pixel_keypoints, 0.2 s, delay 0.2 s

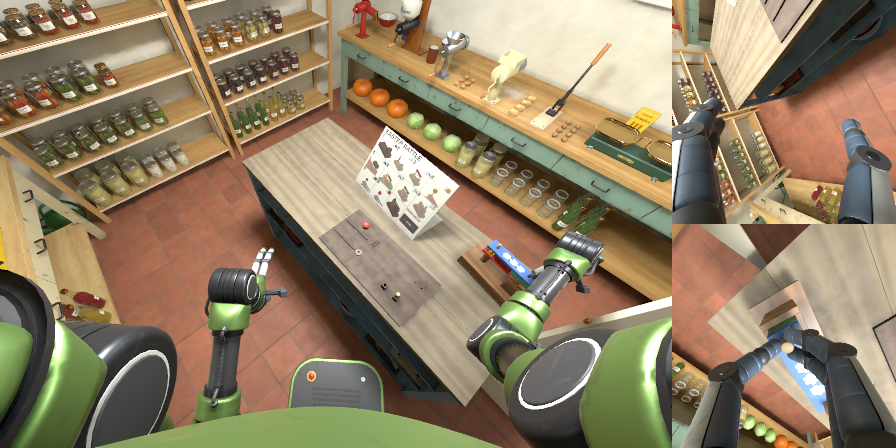R 669 180 838, -3 55 83, -99 10 -10, 3, tips 0 -10 145, 12 9 146, -12 10 146. L -202 152 755, 4 -20 98, -4 98 20, 126, tips 0 75 145, 12 -74 147, -12 -74 147. Base. Camera 987, 0 -54 -84

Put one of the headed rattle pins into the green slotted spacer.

R729560512703582510698582511t500507497i500494497m500492497 L416604500431610500430540500i500500500m500500500
